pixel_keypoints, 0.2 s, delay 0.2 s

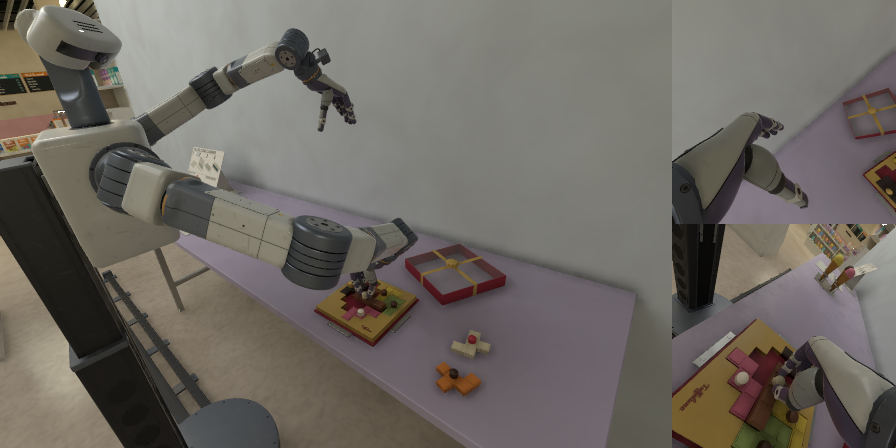R 80 192 905, 11 90 43, -78 -19 59, 5, tips 15 32 124, 16 59 126, 7 45 63, -10 43 56, -22 42 51. L 3 -288 921, 11 90 43, -77 35 -53, 96, tips 15 12 123, 21 -106 124, 4 -106 125, -13 -107 122, -28 -104 102. Base. Camera 622, -11 -90 -43

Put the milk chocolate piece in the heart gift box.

R524552506530606508526604503t501513496i502488496m500500500r500500500l501499500 L496281500t500500500 B500500500
